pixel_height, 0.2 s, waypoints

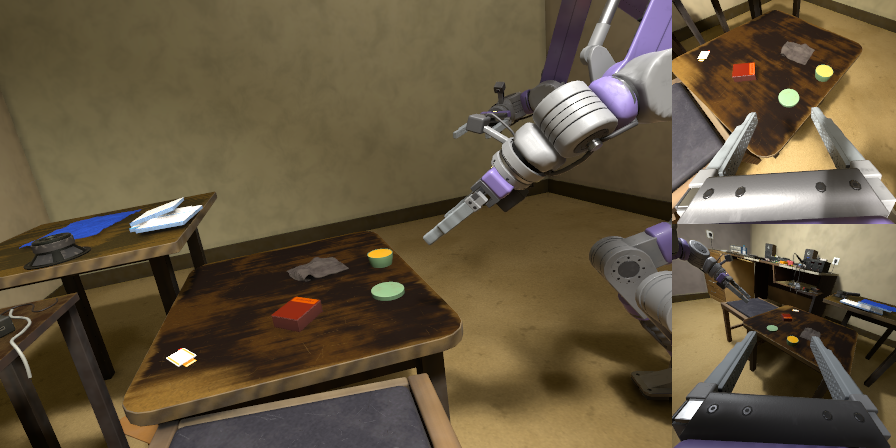R 345 113 1056, -73 18 -66, -68 -7 73, 80. L 144 205 620, -60 62 51, 59 -8 80, 80. Camera 363, -4 27 96, 99 16 0

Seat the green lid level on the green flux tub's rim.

L423237130490494491500
